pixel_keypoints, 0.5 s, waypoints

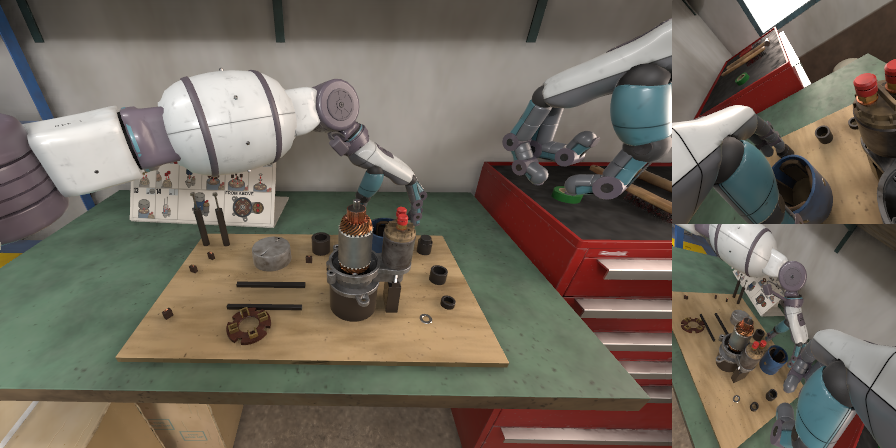R 248 -41 336, 0 85 52, -52 -44 73, 7, tips 24 39 134, 26 78 136, 9 54 93. L 105 -11 627, 0 85 52, -99 8 -14, 107, tips 21 6 153, 29 -122 155, 6 -121 154. Base. Camera 436, 0 -86 -52

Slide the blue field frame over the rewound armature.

R766267500t500500500i500500500m500500500 L553455558518531552576523552t500500500i500499500m500501500 B500500500
